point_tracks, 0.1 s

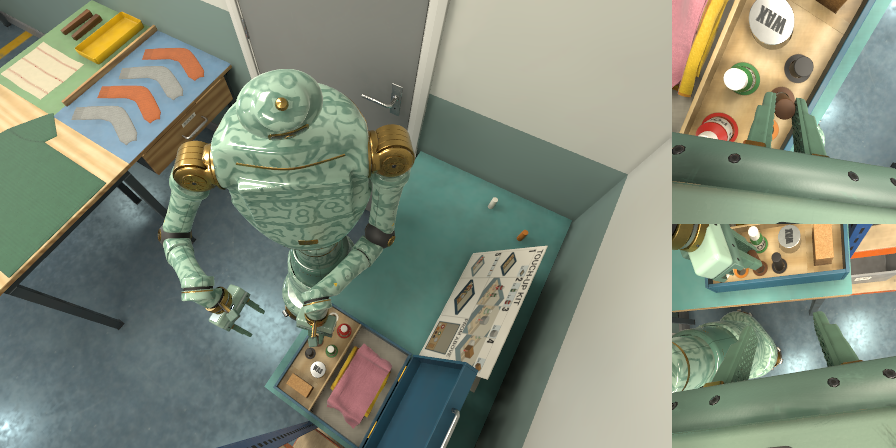R -235 279 1071, 53 56 64, -43 82 -37, 60. L -61 358 1177, -3 71 70, -95 -24 19, 19. Base. Camera 1288, -6 -44 -90
0: (222.5, 302.6, 0.994)
1: (259.7, 307.9, 1.086)
2: (245.3, 333.7, 1.056)
10: (315.5, 316.6, 1.092)
11: (309.8, 335.3, 1.180)
12: (321.4, 339.0, 1.173)
base: (0.000, 0.000, 0.000)

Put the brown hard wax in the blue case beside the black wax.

0: (222.5, 302.6, 0.994)
1: (259.8, 307.9, 1.086)
2: (245.3, 333.7, 1.056)
10: (315.7, 316.6, 1.096)
11: (310.3, 335.4, 1.183)
12: (321.2, 338.8, 1.176)
